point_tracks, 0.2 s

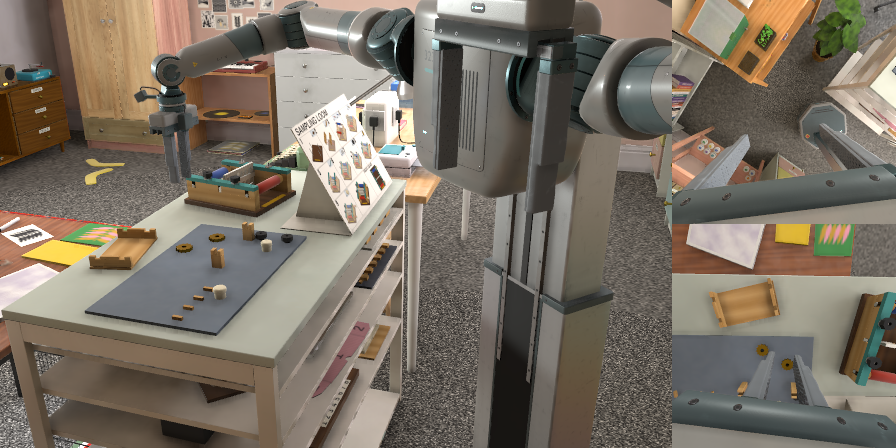R -387 -121 1687, 2 93 38, 44 -35 83, 34. L 143 -46 637, 2 92 38, -45 -33 83, 128. Base. Camera 698, -2 -92 -38
0: (174.1, 127.1, 1.641)
1: (172.6, 177.5, 1.664)
2: (186.3, 171.2, 1.709)
10: (497.0, 43.1, 0.591)
11: (441.9, 154.3, 0.698)
12: (542.6, 197.9, 0.575)
base: (0.000, 0.000, 0.000)

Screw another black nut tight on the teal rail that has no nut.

0: (191.7, 130.0, 1.641)
1: (190.5, 180.4, 1.664)
2: (202.8, 173.9, 1.709)
10: (497.0, 43.0, 0.591)
11: (441.8, 154.2, 0.698)
12: (542.5, 197.9, 0.575)
